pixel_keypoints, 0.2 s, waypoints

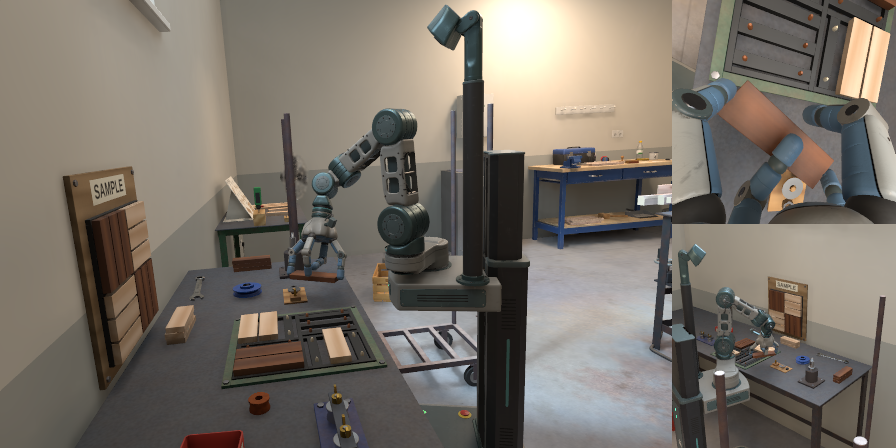R -61 140 1254, -11 97 -20, -92 -2 39, 140, tips 0 -80 158, 41 0 158, 0 79 157, 13 0 136. Base. Camera 467, -6 -98 -19

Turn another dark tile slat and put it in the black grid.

R482514476504577485456576464t500506501i500500500m500490502r500500500
